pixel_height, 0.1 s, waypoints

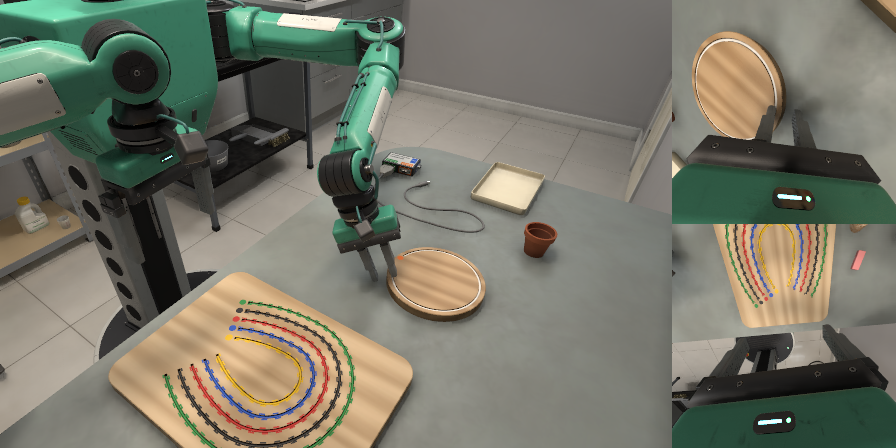R -211 331 438, 0 100 0, -50 0 -87, 110. L 91 539 578, 36 92 -14, -93 37 5, 26. Base. Camera 563, 0 60 80, 100 0 0

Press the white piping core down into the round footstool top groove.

R173226232500500500500 L383264039500499500499 B500500500
